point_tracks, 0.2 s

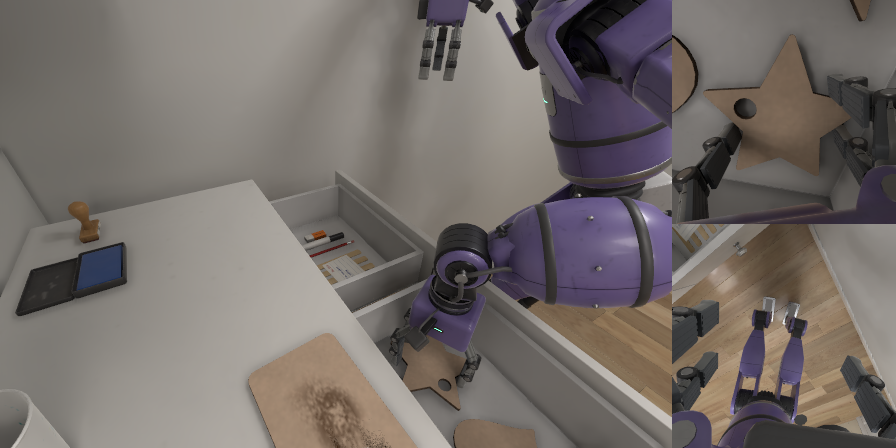R 243 -363 757, 0 82 57, 27 -55 79, 128. L 171 246 557, 0 82 57, -82 -32 48, 96. Camera 1242, 0 -82 -57
0: (445.0, 14.5, 0.688)
1: (434.3, 79.4, 0.698)
2: (435.5, 69.2, 0.815)
10: (443.5, 316.7, 0.489)
11: (400.7, 344.0, 0.585)
12: (463.4, 378.7, 0.530)

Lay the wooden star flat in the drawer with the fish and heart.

0: (444.9, 14.5, 0.688)
1: (434.3, 79.4, 0.698)
2: (435.5, 69.2, 0.815)
10: (442.3, 321.1, 0.496)
11: (401.4, 348.2, 0.590)
12: (460.2, 381.2, 0.537)
